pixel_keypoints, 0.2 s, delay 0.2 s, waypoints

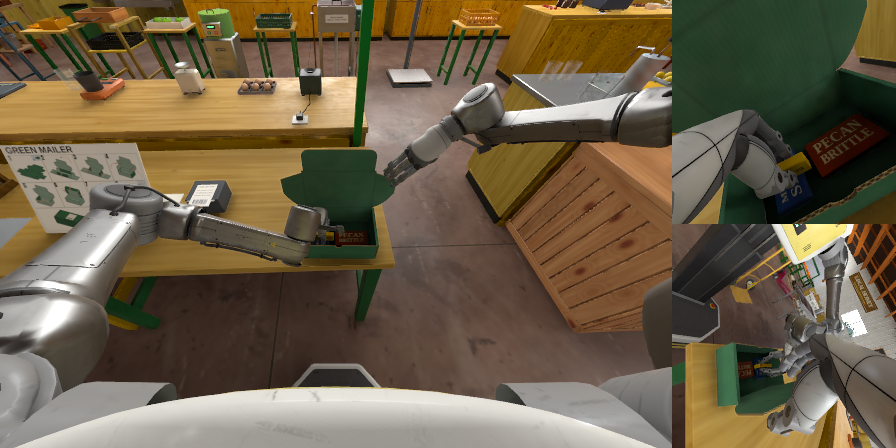R 187 -138 640, -37 33 87, -74 47 -49, 63, tips 12 11 134, 25 91 136, 6 90 136, -11 91 131. L -40 33 764, 11 61 79, -1 79 -61, 10, tips 16 -33 134, 25 -57 136, 7 -60 136, -12 -61 131. Base. Head 0 52. Camera 1462, 0 -62 -79

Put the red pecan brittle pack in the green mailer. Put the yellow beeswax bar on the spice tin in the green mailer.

R595391559570417550557439541t500500500i500499500m500500500r500500500 L482479501487516505488510497t500485495i497510496m500501500r500502499 B500499499 E501500
